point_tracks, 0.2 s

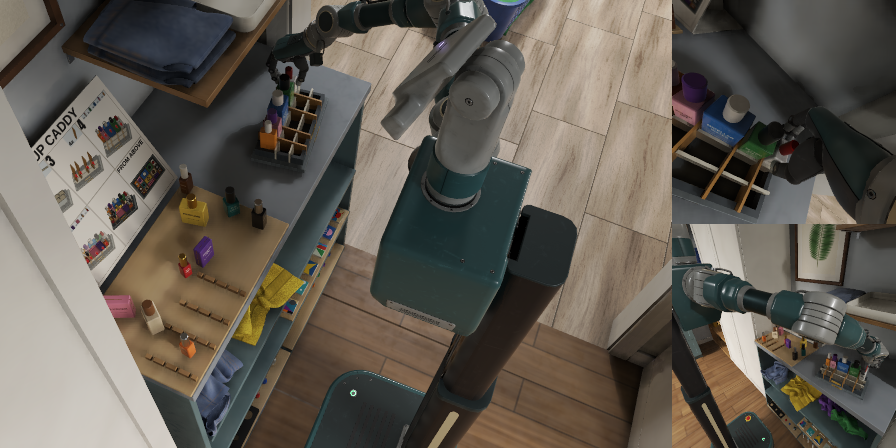R -117 -352 1685, -7 53 84, -97 -24 7, 33, tips 15 21 124, 24 69 126, 6 69 125, -10 43 56, -22 42 51. Base. Camera 1321, 6 -54 -84
0: (287.5, 40.2, 1.584)
1: (297.2, 80.1, 1.683)
2: (276.3, 75.2, 1.687)
3: (0.015, 0.021, 0.124)
4: (0.024, 0.069, 0.126)
5: (0.006, 0.069, 0.125)
6: (-0.010, 0.043, 0.056)
7: (-0.022, 0.042, 0.051)
base: (0.000, 0.000, 0.000)

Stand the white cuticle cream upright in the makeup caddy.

0: (287.3, 41.9, 1.588)
1: (294.1, 80.9, 1.688)
2: (278.9, 77.3, 1.690)
3: (0.015, 0.036, 0.121)
4: (0.023, 0.060, 0.124)
5: (0.006, 0.062, 0.123)
7: (-0.021, 0.042, 0.051)
